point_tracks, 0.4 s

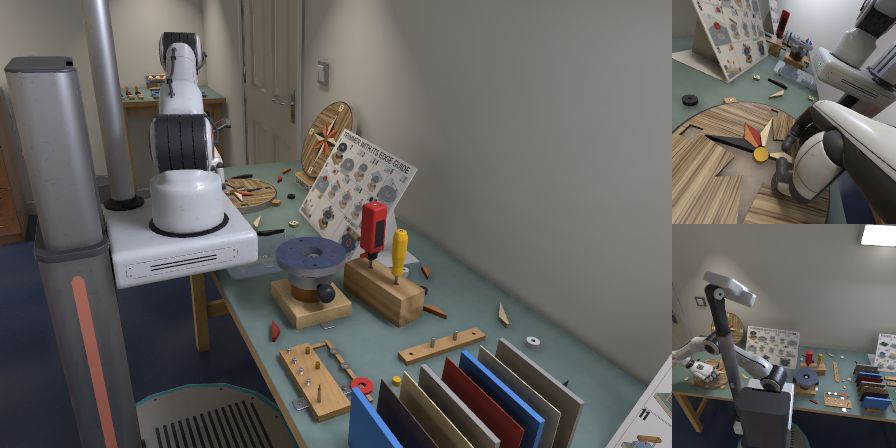R -379 -97 1616, 18 90 40, 32 34 -89, 5, tips 24 46 155, 26 82 157, 9 62 98, -14 58 87, -31 57 78. Base. Camera 1434, 4 -91 -41
0: (211.4, 160.0, 1.568)
1: (221.1, 193.1, 1.627)
2: (222.0, 195.1, 1.606)
3: (0.024, 0.046, 0.155)
4: (0.026, 0.082, 0.157)
5: (0.009, 0.062, 0.098)
6: (-0.014, 0.058, 0.087)
7: (-0.031, 0.057, 0.078)
base: (0.000, 0.000, 0.000)

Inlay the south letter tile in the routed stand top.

0: (212.3, 156.4, 1.556)
1: (222.0, 189.3, 1.621)
2: (223.2, 192.5, 1.588)
3: (0.024, 0.039, 0.155)
4: (0.024, 0.095, 0.156)
5: (0.008, 0.062, 0.105)
6: (-0.014, 0.057, 0.093)
7: (-0.030, 0.055, 0.084)
